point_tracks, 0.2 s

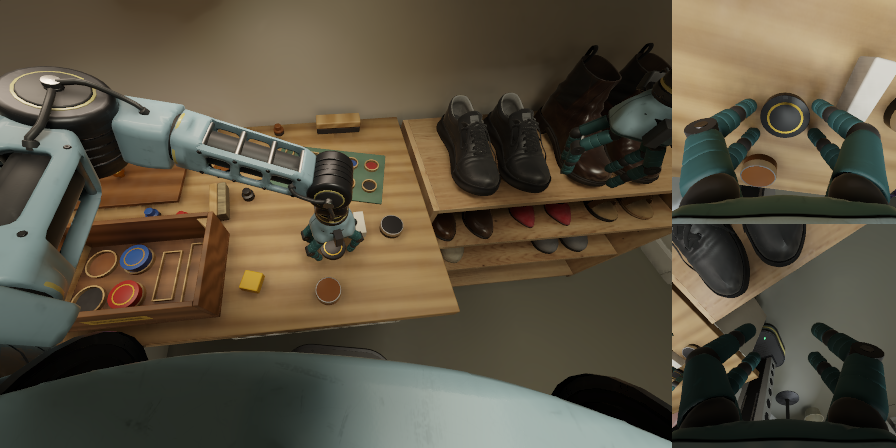R 451 -101 463, 0 50 87, 92 35 -20, 57, tips 19 -37 130, 19 36 131, -19 36 131, -19 -36 131. L -8 46 583, 0 50 87, 95 -26 15, 56, tips 19 36 131, 19 -36 131, -19 -36 131, -19 36 131. Base. Camera 1347, 0 -50 -87
0: (663.8, 105.6, 0.360)
1: (566.4, 159.5, 0.471)
2: (614.6, 172.6, 0.456)
3: (0.019, -0.037, 0.130)
4: (0.019, 0.036, 0.131)
5: (-0.019, 0.036, 0.131)
6: (-0.019, -0.036, 0.131)
10: (330.7, 215.5, 0.478)
11: (347.6, 239.0, 0.588)
12: (314.7, 248.3, 0.577)
13: (0.019, 0.036, 0.131)
14: (0.019, -0.036, 0.131)
15: (-0.019, -0.036, 0.131)
16: (-0.019, 0.036, 0.131)
base: (0.000, 0.000, 0.000)

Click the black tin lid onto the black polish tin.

0: (663.6, 105.6, 0.360)
1: (566.3, 159.5, 0.471)
2: (614.6, 172.6, 0.456)
4: (0.019, 0.037, 0.131)
6: (-0.019, -0.037, 0.131)
10: (330.7, 217.1, 0.484)
11: (347.6, 240.2, 0.593)
12: (314.7, 249.5, 0.582)
13: (0.019, 0.037, 0.131)
